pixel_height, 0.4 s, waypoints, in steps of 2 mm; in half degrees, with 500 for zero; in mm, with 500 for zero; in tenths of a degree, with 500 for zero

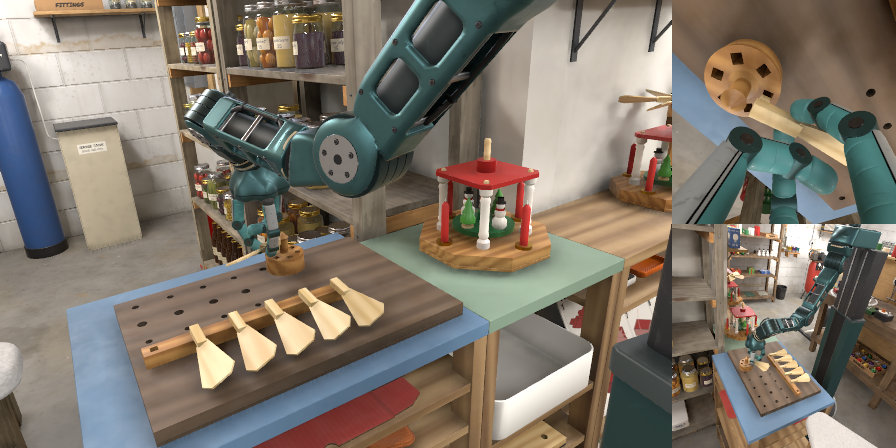R -139 328 759, 1 100 3, -58 3 -82, 22, tips 0 29 106, 13 7 154, -12 7 153. Base. Camera 1213, -2 36 93, 100 6 0

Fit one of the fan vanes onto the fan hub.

R266246441499499497485t500500500i490494495m509495495 B500500500
